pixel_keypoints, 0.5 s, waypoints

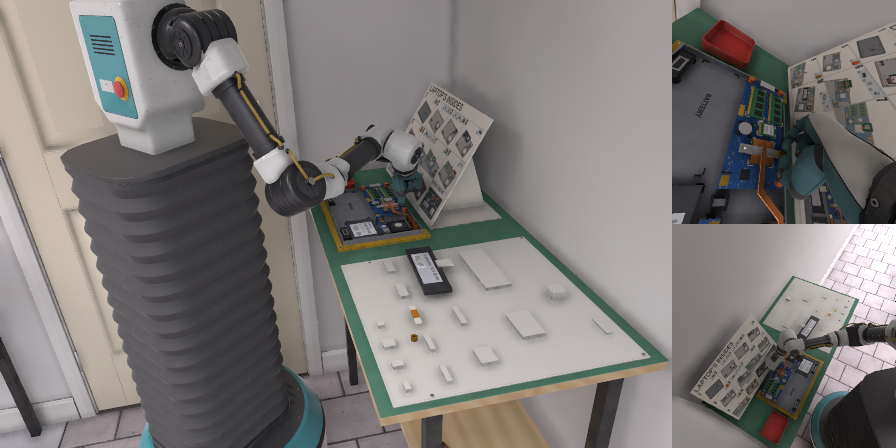R 176 -55 1435, 8 87 49, 17 -49 85, 1, tips 15 35 106, 19 57 108, 7 45 63, -10 42 56, -22 41 51. Base. Camera 642, -7 -89 -46

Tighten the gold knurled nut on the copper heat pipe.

R561406500562469503565467495t504514493i502486491m500500501r501499501l501499501 B500500500
